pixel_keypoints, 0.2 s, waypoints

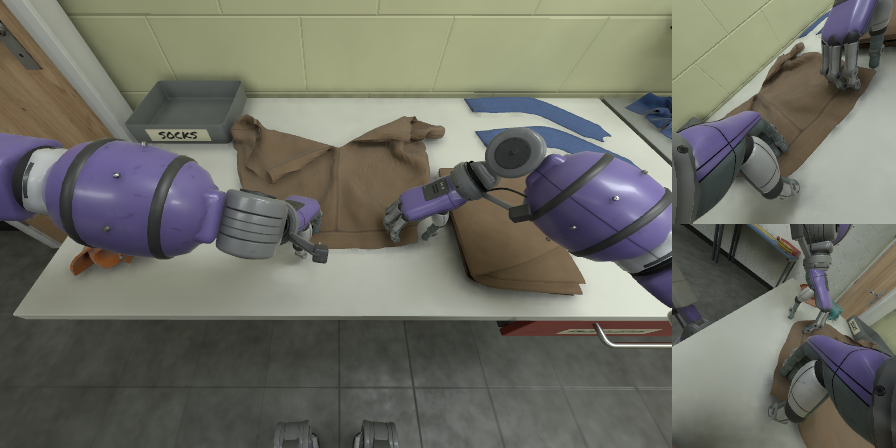R 151 22 522, 0 57 82, -100 -1 0, 44, tips 15 17 124, 21 76 126, 4 76 125, -13 77 121. L -55 32 515, 0 57 82, -27 79 -55, 43, tips 15 -18 124, 21 -76 125, 4 -76 125, -13 -77 122. Base. Head 0 55. Camera 1259, 0 -57 -82

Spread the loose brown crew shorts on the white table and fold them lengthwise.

R591456500588515500560515500t500504500i500494500m500495500r500495500 L465464500467540505476505496t500496499i500505500m500505500r500505500 B500500500
